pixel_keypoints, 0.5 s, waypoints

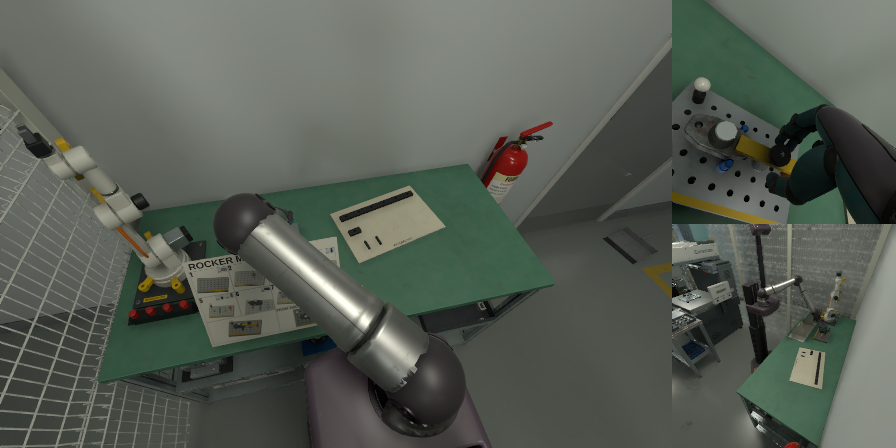R -203 31 1031, 1 61 79, -15 -78 61, 34, tips 16 22 124, 24 72 125, 6 72 125, -10 40 65, -22 39 59. Base. Head -11 53. Camera 927, 0 -61 -80

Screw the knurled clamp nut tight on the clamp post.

R442474503449513508446500499t500506500i500498500m500497500r500500500l500500500 B500500500
